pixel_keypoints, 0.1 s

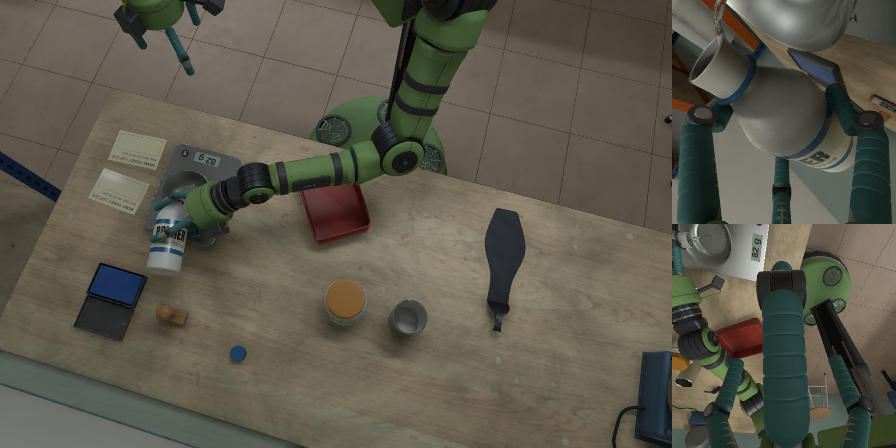R -273 -304 820, 0 29 96, -48 -84 26, 102. L -350 8 974, -87 37 33, 48 47 74, 79. Camera 1035, 0 -29 -96

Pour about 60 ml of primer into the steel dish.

R316158500357277499328196501 L375469500346520495312487502
